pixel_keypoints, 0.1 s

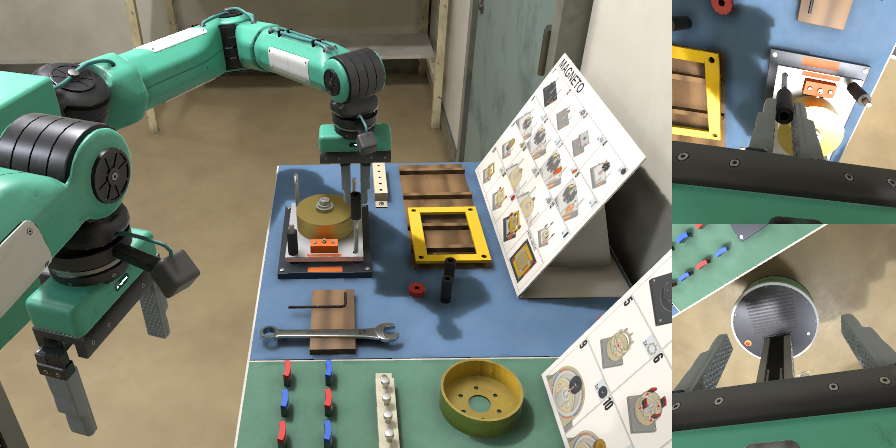R -192 130 607, 2 82 56, -31 54 -78, 110. L 33 -48 1118, 3 82 56, -100 2 2, 16. Base. Camera 731, -2 -82 -57

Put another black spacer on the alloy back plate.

R257557500324644500243798500 L518362503513460502525459503 B500500500
